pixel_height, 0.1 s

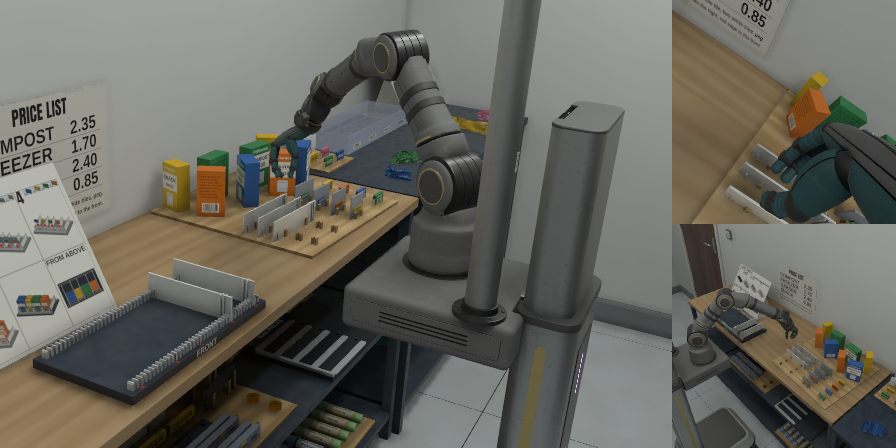R -82 585 1801, 4 97 -25, -82 17 54, 19, tips 11 23 104, 18 54 105, 3 54 105. Base. Camera 757, 2 36 93, 100 -6 0

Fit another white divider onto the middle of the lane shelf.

R305184129521493502499t500500500i500501500m500500500 B500500500
